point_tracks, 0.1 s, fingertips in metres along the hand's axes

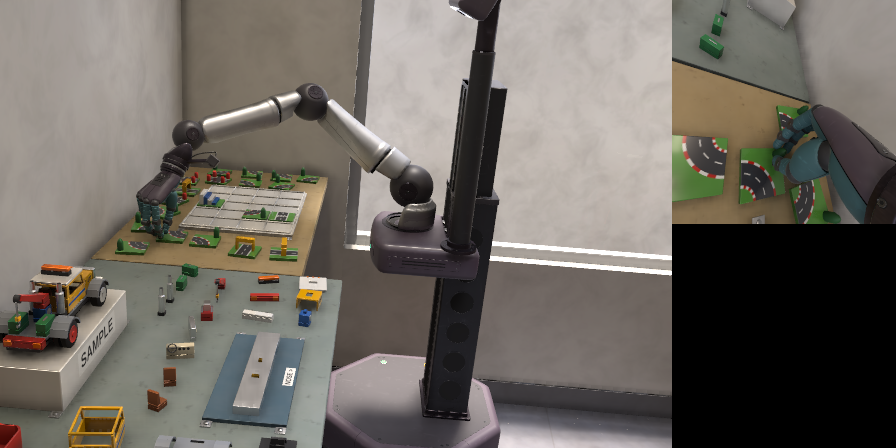R -414 15 1629, -6 94 34, -51 26 -82, 8, tips 15 35 124, 24 57 125, 6 58 125, -10 40 62, -21 40 56. Base. Camera 623, 6 -94 -34
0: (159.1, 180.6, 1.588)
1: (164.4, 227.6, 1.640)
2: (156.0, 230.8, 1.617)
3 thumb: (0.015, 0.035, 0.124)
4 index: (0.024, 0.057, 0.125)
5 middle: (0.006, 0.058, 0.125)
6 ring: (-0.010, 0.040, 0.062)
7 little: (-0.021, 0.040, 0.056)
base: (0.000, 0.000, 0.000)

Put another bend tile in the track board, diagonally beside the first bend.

0: (160.2, 169.2, 1.583)
1: (164.3, 217.1, 1.632)
2: (158.3, 219.3, 1.616)
3 thumb: (0.015, 0.038, 0.123)
4 index: (0.023, 0.055, 0.125)
5 middle: (0.006, 0.057, 0.124)
6 ring: (-0.011, 0.041, 0.061)
7 little: (-0.021, 0.040, 0.055)
